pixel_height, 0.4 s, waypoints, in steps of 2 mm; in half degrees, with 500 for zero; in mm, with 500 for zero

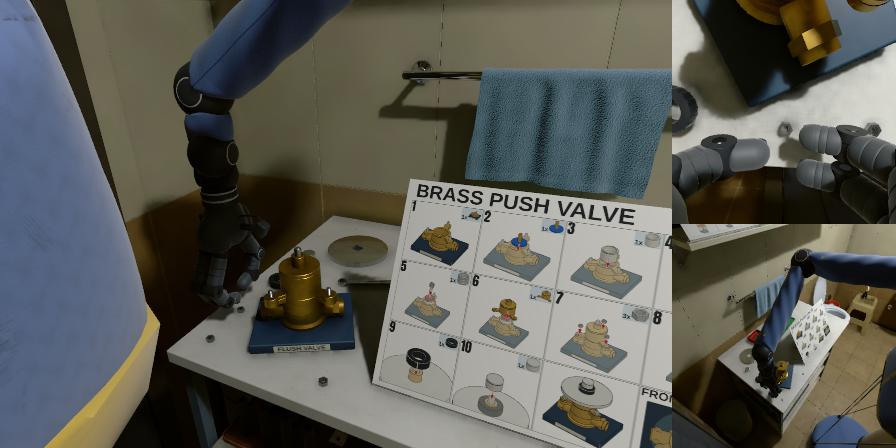R -201 440 669, 0 100 -1, -45 0 -89, 21, tips 0 -22 158, 15 21 160, -15 21 160. Camera 1276, -2 42 91, 100 4 0

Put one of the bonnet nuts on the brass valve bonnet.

R235299412500492500501t500500500i500500500m500500500
